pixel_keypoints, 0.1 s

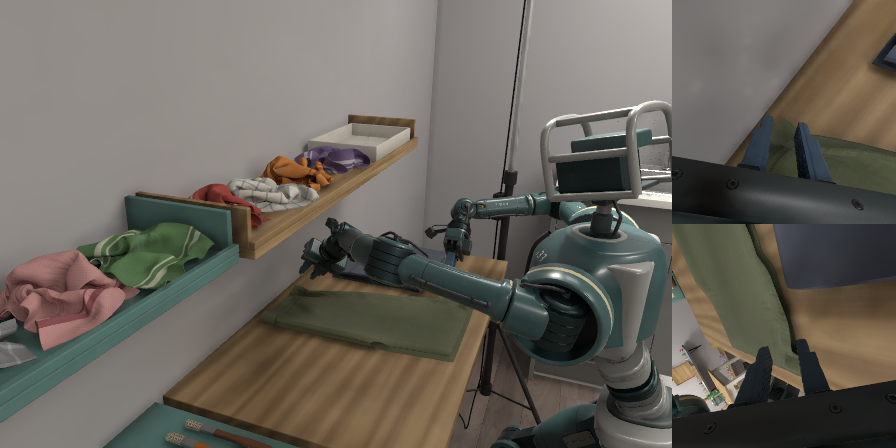R 306 144 1536, -30 88 -38, 27 46 84, 28. L -75 130 1515, -49 47 74, 85 44 28, 25. Base. Camera 1509, 1 -94 -33

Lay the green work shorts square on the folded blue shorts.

R620513498611567501613575502 L498539486484572489470565487 B500500500
